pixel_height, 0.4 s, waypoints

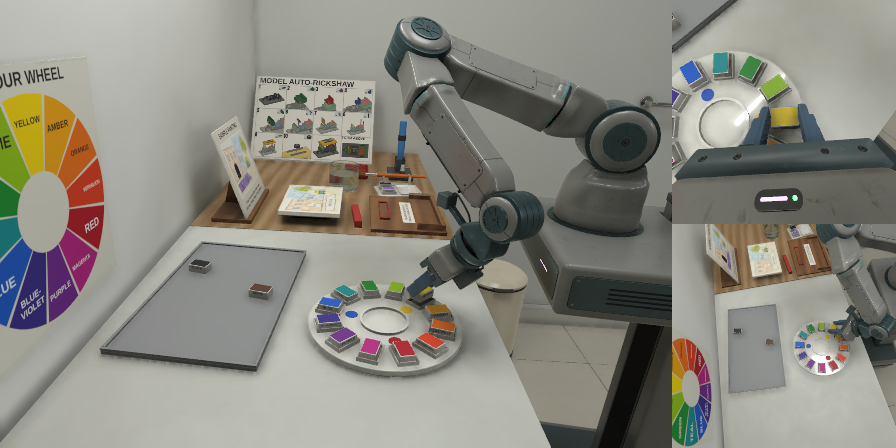R 170 415 757, -41 78 47, 74 -2 67, 36. Base. Camera 463, 1 37 93, 100 -4 0

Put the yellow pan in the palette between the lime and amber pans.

R421290037500500500496 B500500500
